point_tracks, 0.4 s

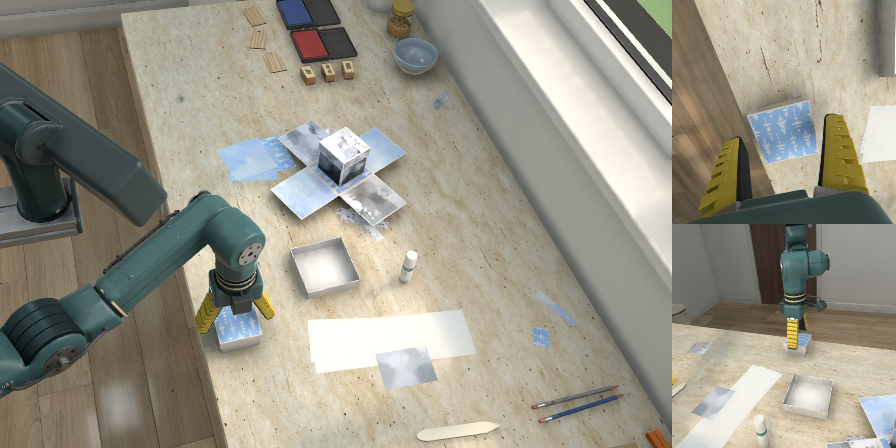R -175 166 1284, -11 61 78, 94 -18 28, 88. Camera 1168, 11 -61 -78
0: (234.8, 280.3, 1.191)
1: (203.5, 325.6, 1.269)
2: (264.5, 311.9, 1.300)

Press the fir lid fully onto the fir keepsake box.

0: (234.9, 262.2, 1.151)
1: (202.6, 310.1, 1.230)
2: (265.5, 296.4, 1.260)
